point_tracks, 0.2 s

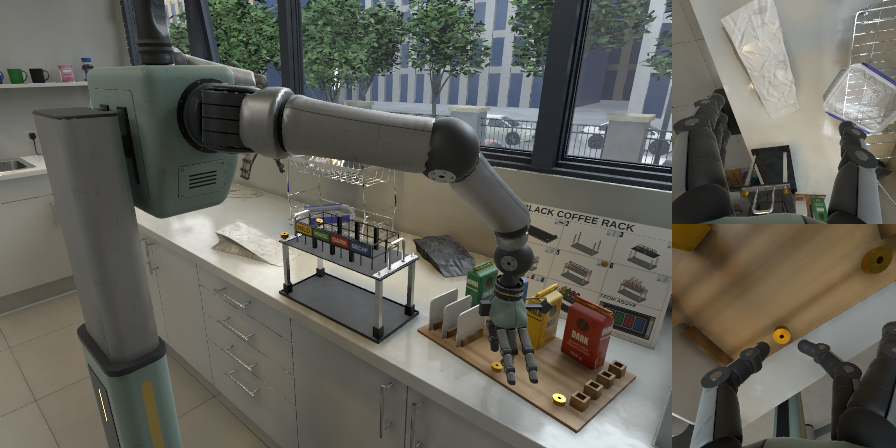R 366 287 948, 2 94 35, 7 34 -94, 32, tips 0 -26 145, 23 102 129, 0 24 146, -23 102 129. L -270 -195 1576, 2 94 34, 83 -20 52, 126, tips 0 76 145, 23 -74 147, 0 -74 147, -23 -74 147. Base. Camera 661, -2 -94 -34
0: (505.0, 304.2, 0.907)
1: (493.6, 343.9, 0.973)
2: (503.6, 358.4, 0.924)
3: (0.000, -0.026, 0.145)
4: (0.023, 0.102, 0.129)
5: (0.000, 0.024, 0.146)
6: (-0.023, 0.102, 0.129)
10: (260.1, 138.0, 1.535)
11: (280.2, 167.9, 1.614)
12: (244.0, 173.2, 1.538)
13: (0.000, 0.076, 0.145)
14: (0.023, -0.074, 0.147)
15: (0.000, -0.074, 0.147)
16: (-0.023, -0.074, 0.147)
base: (0.000, 0.000, 0.000)

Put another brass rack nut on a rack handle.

0: (504.4, 308.2, 0.911)
1: (493.1, 347.4, 0.977)
2: (503.1, 362.1, 0.928)
4: (0.023, 0.103, 0.129)
5: (0.000, 0.024, 0.147)
10: (260.2, 138.0, 1.535)
11: (280.3, 168.0, 1.614)
12: (244.1, 173.3, 1.538)
